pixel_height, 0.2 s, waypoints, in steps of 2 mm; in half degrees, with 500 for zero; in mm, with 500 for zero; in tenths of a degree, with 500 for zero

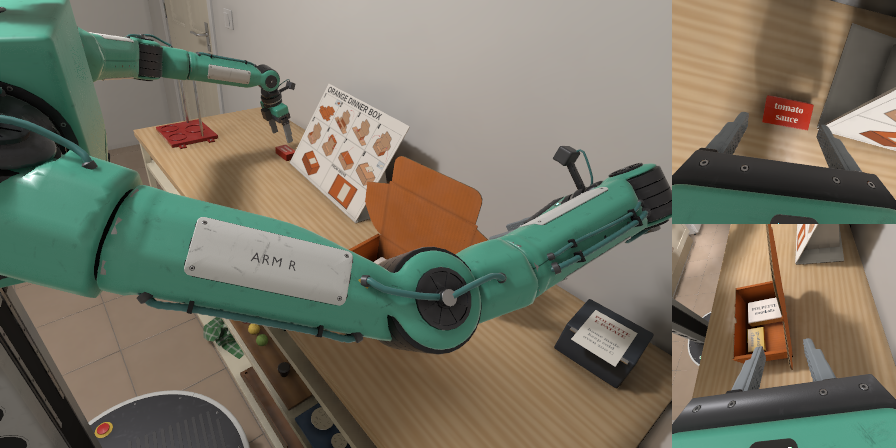R 323 412 578, -49 71 51, 74 1 68, 51. L -167 568 1361, 20 97 16, 61 0 -79, 91. Base. Camera 1474, 3 57 82, 100 -5 0

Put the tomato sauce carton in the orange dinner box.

R506233531500500500499 L282136447499499501500 B500500500
